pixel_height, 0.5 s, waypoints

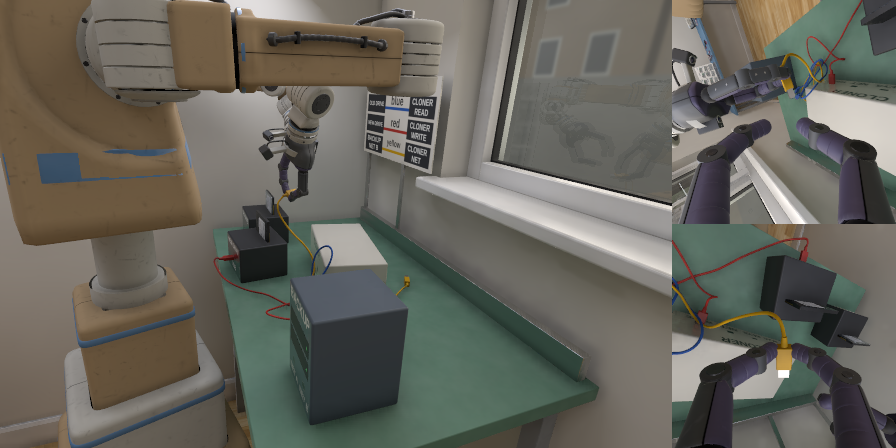R -95 212 818, -21 88 42, -55 -46 70, 9, tips 0 -13 145, 0 13 146. L -72 166 890, 19 56 -81, 3 82 57, 25, tips 0 21 146, 0 -20 146. Base. Camera 446, 1 33 95, 100 -4 0

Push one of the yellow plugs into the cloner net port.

R293237126469529510491t500524488i500465478 L333198202536512438500t500501500i500500500 B500500500
